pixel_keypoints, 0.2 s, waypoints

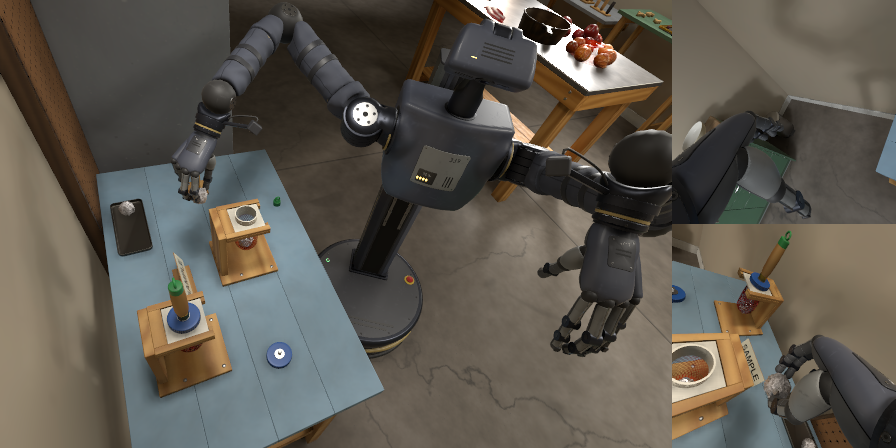R -324 -78 889, -23 68 69, -33 62 -72, 31, tips 15 22 124, 24 68 126, 6 69 125, -10 42 58, -22 41 53. L 312 117 537, -19 62 76, 16 -74 65, 96, tips 15 12 123, 21 -106 124, 4 -106 125, -13 -107 122, -28 -104 102. Base. Camera 915, 19 -62 -76

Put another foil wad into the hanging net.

R385394480390447480383462493t501508499i500497499m500496499r500499500l500500500 L777552500706570500724678500 B500500500
